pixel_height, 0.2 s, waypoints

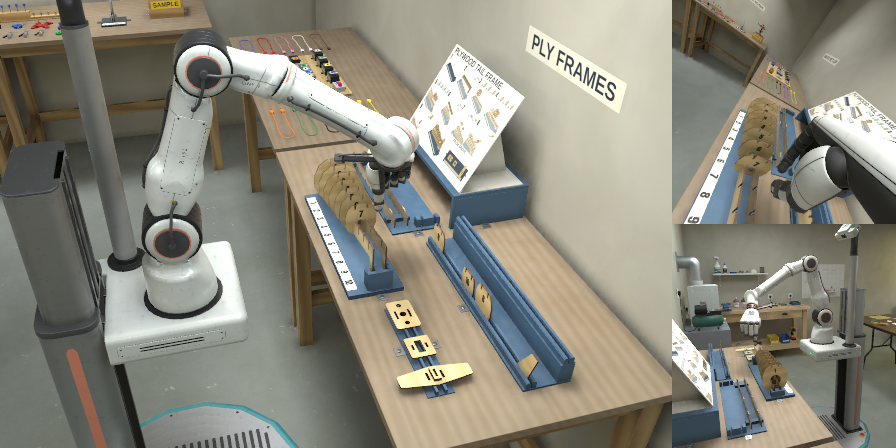R 102 858 1370, 0 99 12, 4 -12 99, 3, tips 21 49 177, 22 84 178, 9 62 105, -14 57 94, -31 56 84. Base. Camera 1051, 0 56 83, 100 0 0

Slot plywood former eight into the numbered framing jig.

R390204191500519500501t500500500i500500500m500500500r500500500l501499501 B500500500
